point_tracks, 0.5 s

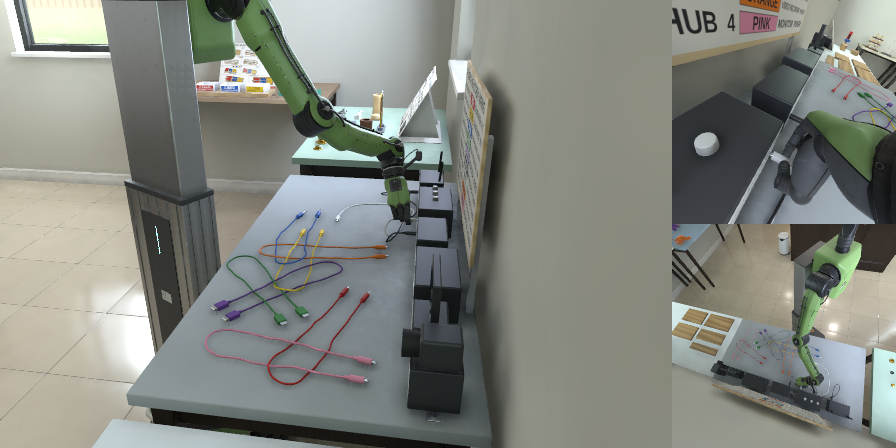R 213 -4 1554, 26 86 45, -10 48 -87, 0, tips 18 36 106, 19 56 108, 7 46 63, -10 43 55. Base. Camera 663, 0 -91 -41
0: (399.1, 185.4, 1.501)
1: (407.4, 220.0, 1.563)
2: (407.6, 223.3, 1.546)
3: (0.018, 0.036, 0.106)
4: (0.019, 0.056, 0.108)
5: (0.007, 0.046, 0.063)
6: (-0.010, 0.043, 0.055)
base: (0.000, 0.000, 0.000)

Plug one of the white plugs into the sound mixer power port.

0: (402.6, 185.1, 1.502)
1: (410.9, 219.5, 1.565)
2: (411.2, 222.8, 1.547)
3: (0.021, 0.054, 0.095)
4: (0.023, 0.038, 0.095)
5: (0.007, 0.045, 0.062)
6: (-0.010, 0.043, 0.056)
